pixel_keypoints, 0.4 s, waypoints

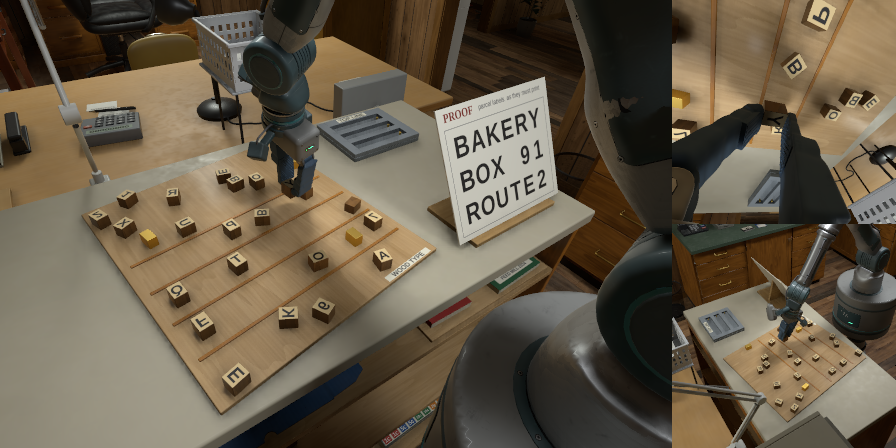R -88 -86 743, -6 54 84, -68 -63 36, 27. Base. Camera 514, 3 -75 -66

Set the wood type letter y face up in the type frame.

R472301652480379636469363632 B500500500
